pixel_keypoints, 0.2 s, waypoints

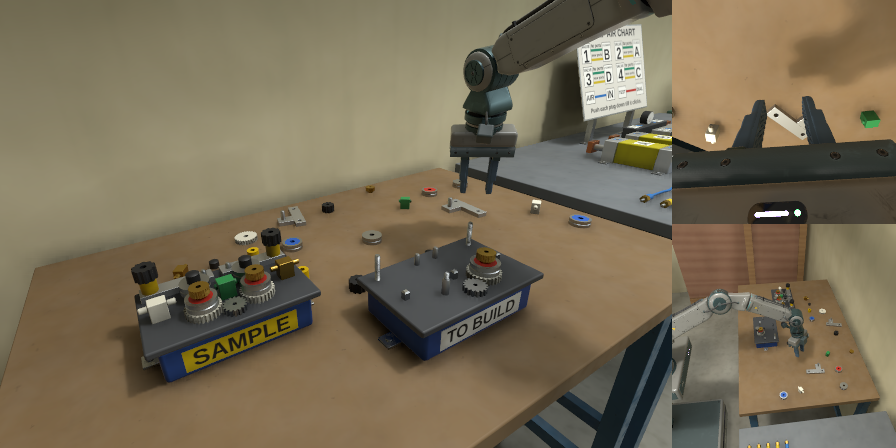R 279 -75 755, 9 82 56, -97 -5 24, 37. Base. Camera 359, -5 -91 -42

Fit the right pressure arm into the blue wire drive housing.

R648364573648440586623444559 B500500500
